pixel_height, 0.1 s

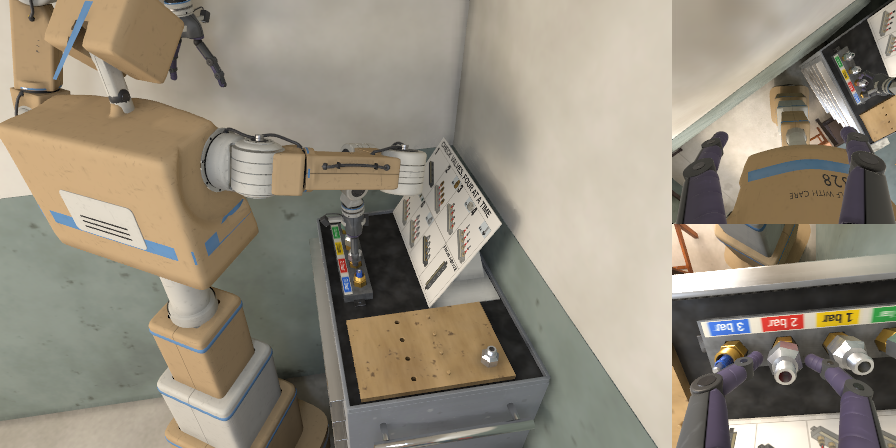R 3 874 951, 0 100 0, 0 0 100, 48, tips 0 -32 146, 0 32 146. L -365 406 1099, 0 100 0, 91 0 -42, 126, tips 0 75 146, 0 -74 147. Base. Camera 941, -4 63 78, 100 6 0

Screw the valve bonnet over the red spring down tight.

R354252067500438500501i500500500 L196077535500500500500 B500500500
